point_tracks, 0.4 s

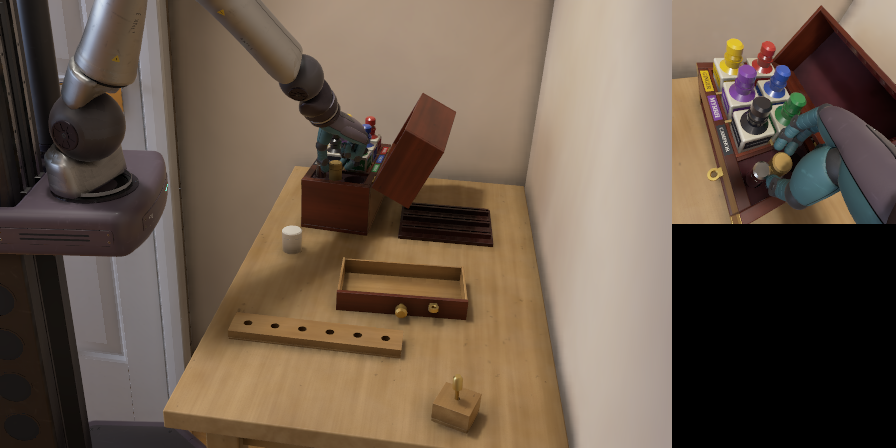R 0 -115 1426, -15 78 61, 86 -21 48, 30, tips 15 24 124, 23 68 125, 6 70 125, -10 41 60, -21 39 55. Base. Camera 667, 3 -89 -45
0: (345.2, 108.5, 1.353)
1: (323.9, 165.4, 1.414)
2: (346.3, 160.9, 1.438)
3: (0.015, 0.024, 0.124)
4: (0.023, 0.068, 0.125)
5: (0.006, 0.070, 0.125)
6: (-0.010, 0.041, 0.060)
7: (-0.021, 0.039, 0.055)
base: (0.000, 0.000, 0.000)

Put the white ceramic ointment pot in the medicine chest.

0: (345.6, 94.6, 1.342)
1: (324.3, 152.4, 1.404)
2: (346.5, 148.3, 1.427)
4: (0.023, 0.068, 0.126)
5: (0.006, 0.069, 0.126)
6: (-0.010, 0.040, 0.065)
7: (-0.021, 0.039, 0.057)
